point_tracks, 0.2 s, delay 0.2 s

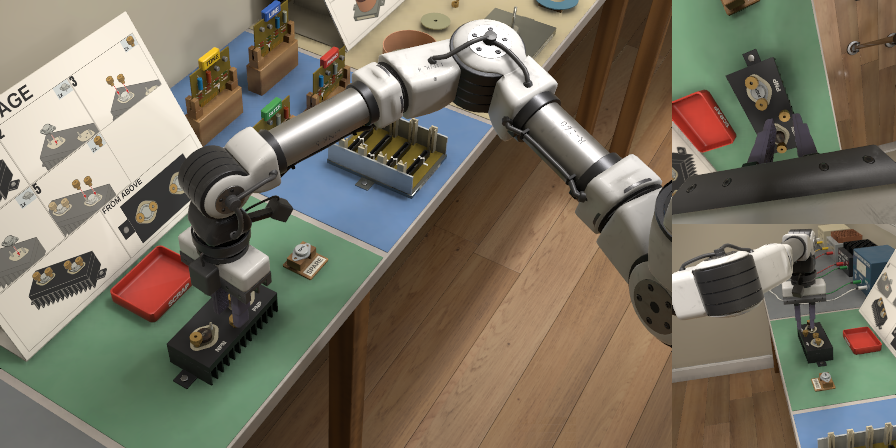R -136 111 1170, 0 70 71, 78 45 -44, 25. Base. Camera 984, 1 -71 -71
0: (221.9, 244.8, 1.085)
1: (217.3, 300.2, 1.180)
2: (242.4, 317.2, 1.160)
base: (0.000, 0.000, 0.000)

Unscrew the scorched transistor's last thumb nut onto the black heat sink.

0: (210.1, 248.7, 1.077)
1: (220.3, 299.4, 1.178)
2: (216.9, 326.6, 1.147)
